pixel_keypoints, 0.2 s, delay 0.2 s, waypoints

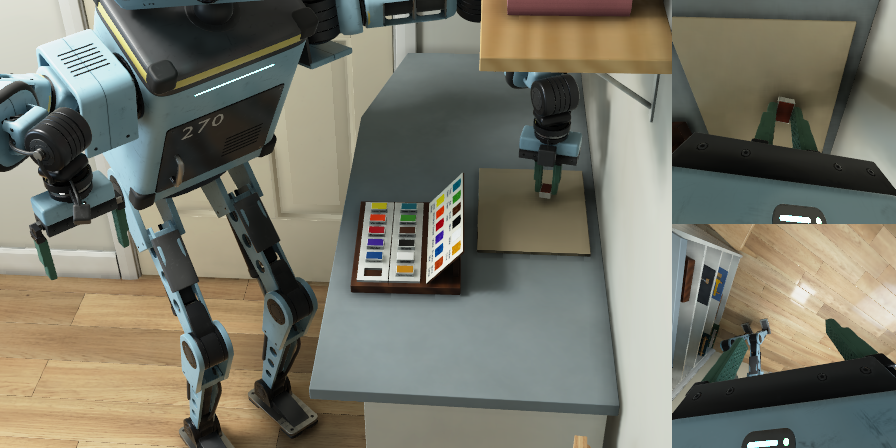R -378 46 1623, 5 79 61, -81 39 -44, 110. L 415 -75 2101, 5 78 62, 94 16 -28, 21. Base. Camera 1286, -5 -79 -61

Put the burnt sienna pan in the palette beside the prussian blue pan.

R236448500 L695349477700431477684424479 B500500500
